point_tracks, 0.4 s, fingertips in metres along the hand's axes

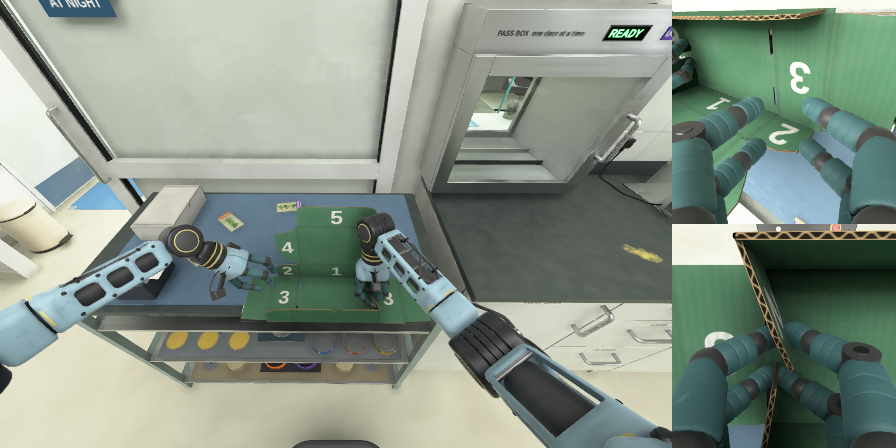R 94 201 684, 1 86 51, -100 0 1, 0, tips 18 -6 129, 19 6 130, -19 -1 126, -19 -13 127. L -185 142 642, 58 49 65, -81 37 45, 27, tips 19 21 132, 19 -22 131, -19 -22 131, -19 20 131. Base. Head 0 45. Camera 1528, 0 -71 -70
0: (371.7, 261.8, 0.623)
1: (372.4, 295.6, 0.684)
2: (365.2, 295.6, 0.684)
3 thumb: (0.018, -0.006, 0.129)
4 index: (0.019, 0.006, 0.130)
5 middle: (-0.019, -0.001, 0.126)
6 ring: (-0.019, -0.013, 0.127)
10: (223.3, 259.6, 0.564)
11: (257.6, 280.1, 0.652)
12: (270.0, 275.2, 0.631)
13 thumb: (0.019, 0.021, 0.132)
14 index: (0.019, -0.022, 0.131)
15 middle: (-0.019, -0.022, 0.131)
16 ring: (-0.019, 0.020, 0.131)
base: (0.000, 0.000, 0.000)
head: (0.000, 0.784)

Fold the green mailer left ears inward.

0: (371.2, 263.7, 0.635)
1: (371.6, 297.7, 0.693)
2: (364.4, 297.6, 0.693)
3 thumb: (0.019, 0.015, 0.117)
4 index: (0.019, -0.025, 0.108)
5 middle: (-0.019, -0.024, 0.108)
6 ring: (-0.019, 0.014, 0.112)
10: (240.9, 267.4, 0.631)
11: (275.7, 277.9, 0.720)
12: (281.8, 271.2, 0.711)
13 thumb: (0.019, 0.012, 0.132)
14 index: (0.019, -0.014, 0.131)
15 middle: (-0.019, -0.014, 0.131)
16 ring: (-0.019, 0.013, 0.131)
head: (0.000, 0.783)
